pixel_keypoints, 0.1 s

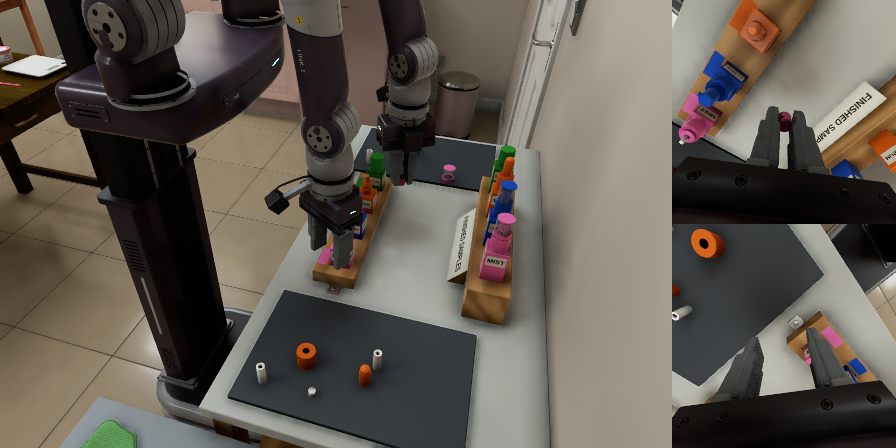R -10 43 792, -1 77 63, -65 -49 58, 48. L 125 -90 920, 1 78 63, 98 -13 15, 15. Base. Camera 646, 1 -78 -62

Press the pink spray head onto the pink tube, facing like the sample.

R483499464502600472466575459 L545359458548444463534449458 B500500500
